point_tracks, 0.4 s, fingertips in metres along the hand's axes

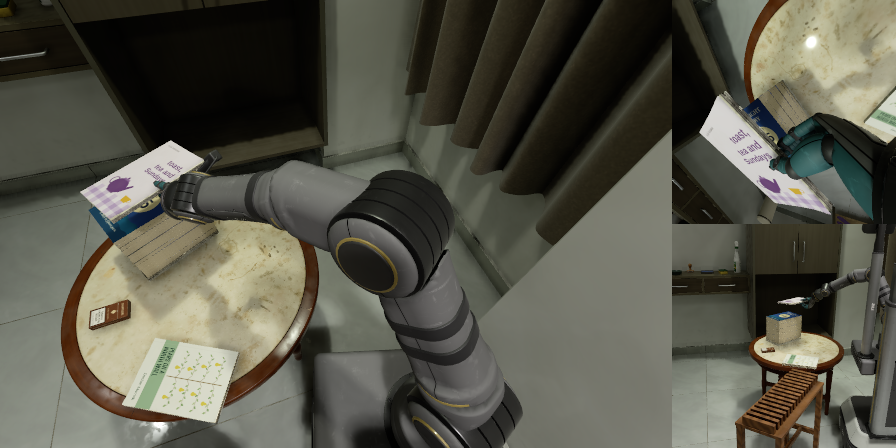R -341 -70 622, -80 -48 37, 0 61 79, 2, tips 12 31 104, 18 46 105, 6 46 105. Base. Camera 1230, 0 -60 -80
0: (199.9, 215.8, 0.578)
1: (157.7, 183.0, 0.613)
2: (162.7, 191.0, 0.631)
3 thumb: (0.012, 0.031, 0.104)
4 index: (0.018, 0.046, 0.105)
5 middle: (0.006, 0.046, 0.105)
base: (0.000, 0.000, 0.000)

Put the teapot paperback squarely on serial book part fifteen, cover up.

0: (169.1, 208.5, 0.572)
1: (134.7, 175.1, 0.616)
2: (140.0, 182.6, 0.632)
3 thumb: (0.014, 0.060, 0.090)
4 index: (0.017, 0.033, 0.098)
5 middle: (0.004, 0.034, 0.099)
